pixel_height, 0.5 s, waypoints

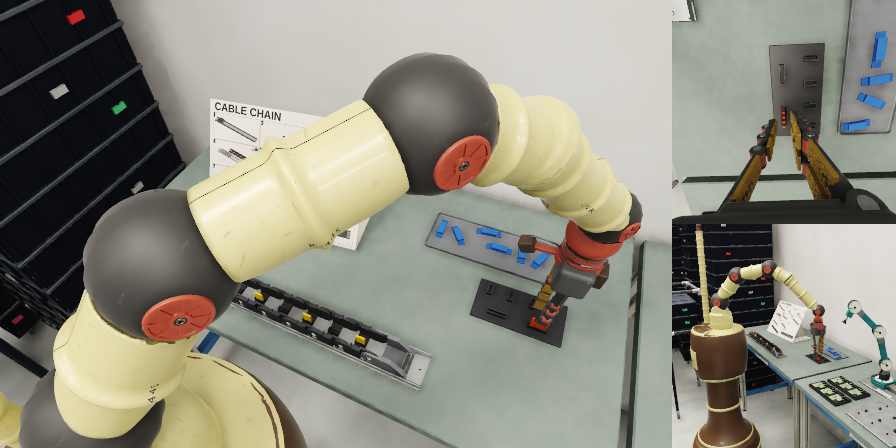R 347 749 408, -1 100 0, 44 0 90, 22. Base. Camera 824, -6 75 66, 100 8 0

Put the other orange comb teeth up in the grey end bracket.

R545311070500500499500
